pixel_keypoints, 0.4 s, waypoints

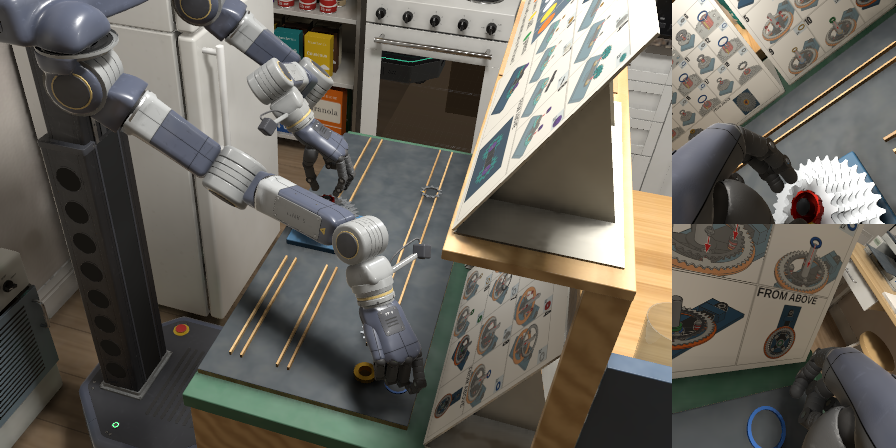R 99 247 1108, -2 80 61, 46 54 -70, 31, tips 16 15 108, 16 79 108, 6 44 74, -10 40 66, -21 39 60. L -19 -75 1370, -1 80 61, -97 -16 20, 30, tips 15 -24 125, 24 -69 126, 6 -69 126, -10 -40 66, -21 -39 60. Base. Camera 899, 3 -80 -61

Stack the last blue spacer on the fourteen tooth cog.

R566645501552706503569741500t500500500i500500500m500500499r500500500l501500500 L548364560526434557565441556t500517500i500482500m500483500r500500500l500500500 B500500500
